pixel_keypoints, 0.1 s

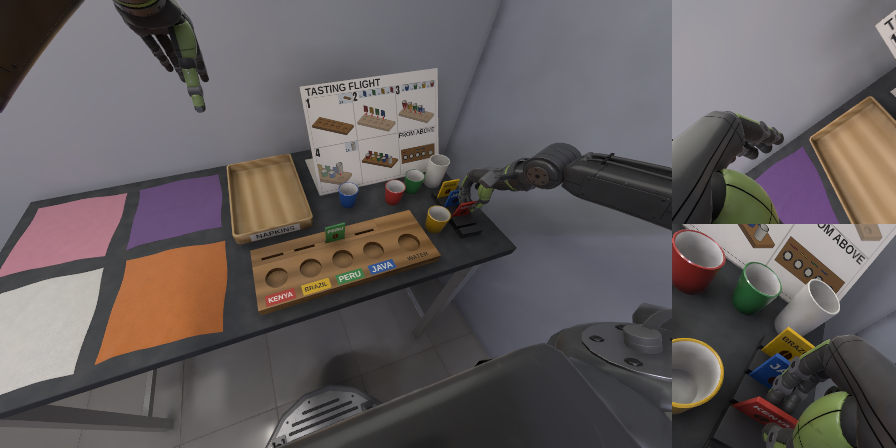R 351 -53 673, 1 64 77, -23 -74 63, 14, tips 15 32 124, 24 60 126, 6 61 125, -10 40 66, -21 40 59. L -226 -224 423, 0 64 77, 31 73 -61, 96, tips 15 12 123, 21 -106 124, 4 -106 125, -13 -107 122, -28 -104 102. Base. Head -18 50. Camera 552, 0 -64 -77

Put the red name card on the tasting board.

R651412503634472506628463499t500505500i500494500m500495500r500500499l500500500 L326153501 B500500500
